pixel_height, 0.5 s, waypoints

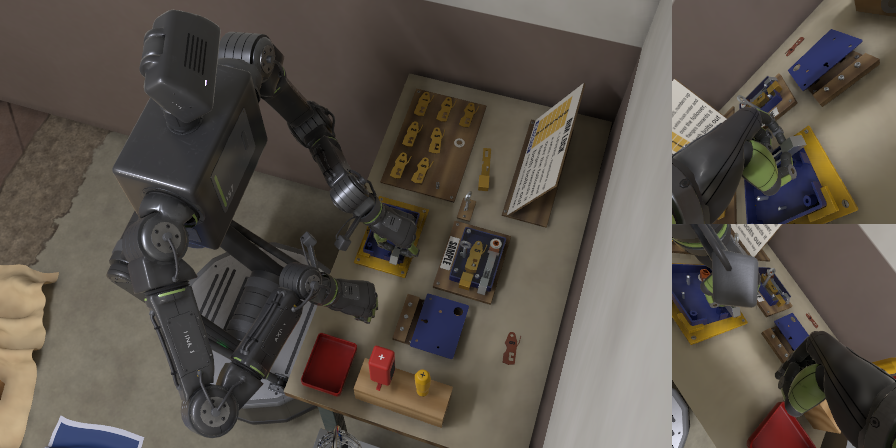R -74 1665 682, -1 100 0, 100 1 8, 0, tips 21 44 80, 18 47 124, 6 44 74, -10 40 66, -22 39 60. L 14 1720 840, 3 100 5, -94 1 35, 5, tips 19 -33 106, 20 -60 108, 7 -45 63, -10 -43 56, -22 -42 51. Base. Camera 1755, -6 88 47, 100 7 0

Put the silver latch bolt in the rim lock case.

R358306091500500500500t500500500i500501501m500499501r500500500l500500500 L397249034500500500495t501489495i500512492m500500500r500500500l501501500 B500500500
